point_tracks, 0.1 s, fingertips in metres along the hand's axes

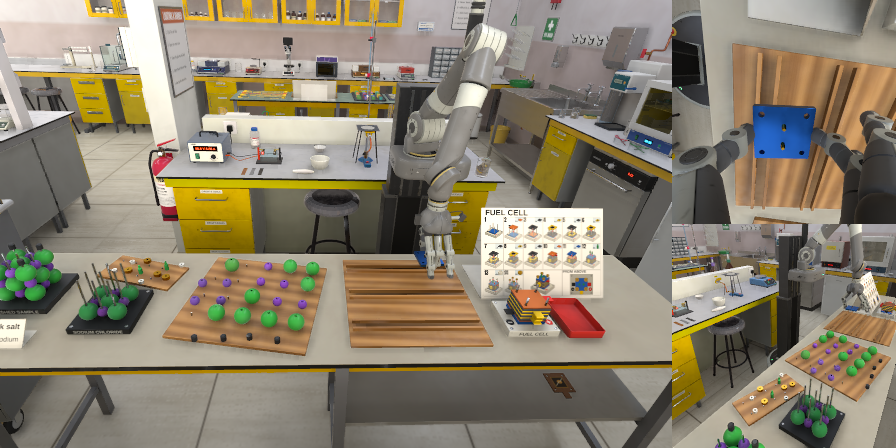R 308 105 1222, -2 89 46, 12 46 -88, 72, tips 0 -50 176, 30 105 171, 0 45 178, -30 103 173. Base. Camera 775, 3 -87 -49
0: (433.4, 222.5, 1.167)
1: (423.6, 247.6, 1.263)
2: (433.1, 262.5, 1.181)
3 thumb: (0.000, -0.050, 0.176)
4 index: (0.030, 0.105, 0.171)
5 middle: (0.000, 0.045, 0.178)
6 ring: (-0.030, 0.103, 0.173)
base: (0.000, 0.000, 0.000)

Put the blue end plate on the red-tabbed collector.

0: (447.4, 225.4, 1.125)
1: (436.8, 252.1, 1.215)
2: (445.5, 265.3, 1.147)
3 thumb: (0.000, -0.032, 0.173)
4 index: (0.030, 0.099, 0.174)
5 middle: (0.000, 0.018, 0.172)
6 ring: (-0.030, 0.101, 0.174)
